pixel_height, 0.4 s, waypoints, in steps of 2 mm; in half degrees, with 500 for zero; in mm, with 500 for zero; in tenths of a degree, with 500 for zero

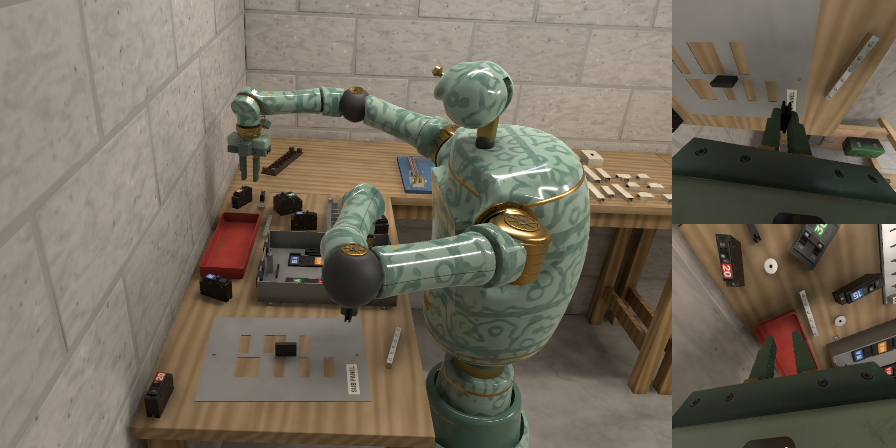R -218 648 1485, -1 100 -1, 98 1 -22, 24. L 56 685 924, -7 94 -34, 98 0 -19, 11. Base. Camera 1661, 2 47 88, 100 -4 0

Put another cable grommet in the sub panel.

R249175507500500500500 L348307489500500500489 B474435526
